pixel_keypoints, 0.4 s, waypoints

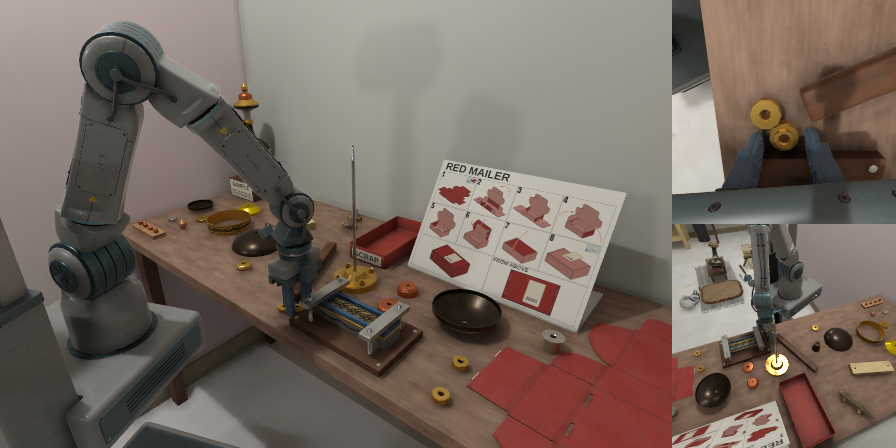R -79 171 883, 2 92 40, 60 -33 73, 39. Base. Camera 528, -3 -92 -40

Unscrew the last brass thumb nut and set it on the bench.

R458547503452632503471612503 B500500500
